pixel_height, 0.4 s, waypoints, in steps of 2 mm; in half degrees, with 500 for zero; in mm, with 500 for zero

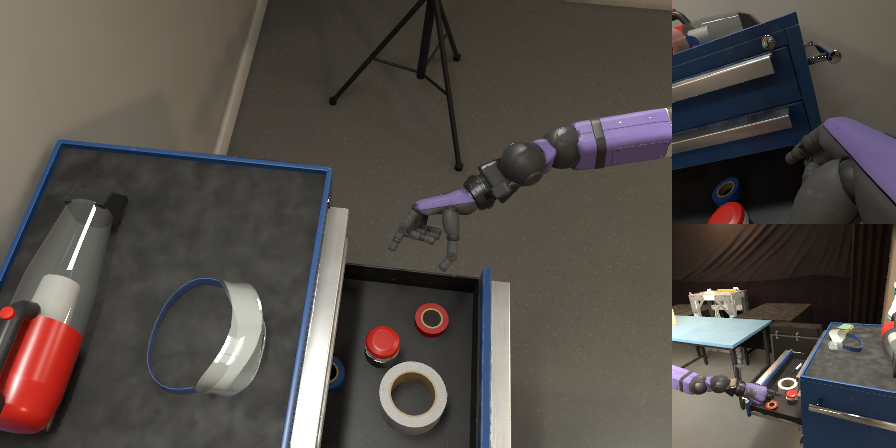R 146 1028 584, -32 57 -75, -92 -1 39, 50, tips 15 0 122, 15 94 121, 6 36 86, -8 31 78, -18 31 69. Camera 1848, 0 85 53, 100 0 0

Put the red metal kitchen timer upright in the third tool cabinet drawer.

R420247413500500500499t500500500i500500500m500500499r500499499l500501501
